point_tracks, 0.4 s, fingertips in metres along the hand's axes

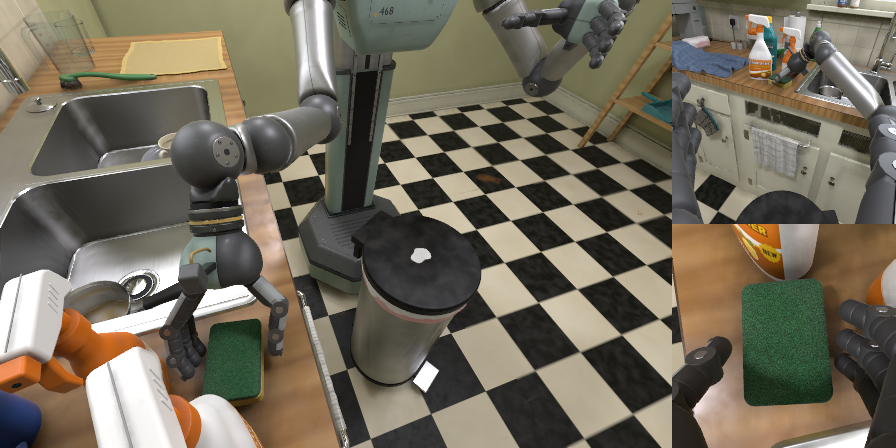R -125 154 382, 8 99 13, -99 9 -12, 80, tips 0 -50 145, 23 48 146, 0 48 146, -23 48 146. L 353 -307 500, -74 52 -42, -67 -55 50, 126, tips 0 76 145, 23 -74 147, 0 -74 147, -23 -74 147. Camera 1340, 3 -68 -74
0: (220.4, 252.7, 0.366)
1: (273.8, 342.5, 0.388)
2: (190.5, 353.9, 0.376)
3 thumb: (0.000, -0.050, 0.145)
4 index: (0.023, 0.048, 0.146)
5 middle: (0.000, 0.048, 0.146)
6 ring: (-0.023, 0.048, 0.146)
10: (585.6, 14.0, 0.550)
11: (511.8, 21.5, 0.536)
12: (605.1, 44.1, 0.463)
13 thumb: (0.000, 0.076, 0.145)
14 index: (0.023, -0.074, 0.147)
15 middle: (0.000, -0.074, 0.147)
16 ring: (-0.023, -0.074, 0.147)

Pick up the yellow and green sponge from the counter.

0: (221.1, 253.6, 0.368)
1: (274.4, 342.9, 0.389)
2: (191.0, 354.3, 0.378)
3 thumb: (0.000, -0.050, 0.144)
10: (585.6, 14.2, 0.550)
11: (511.8, 21.7, 0.536)
12: (605.1, 44.3, 0.463)
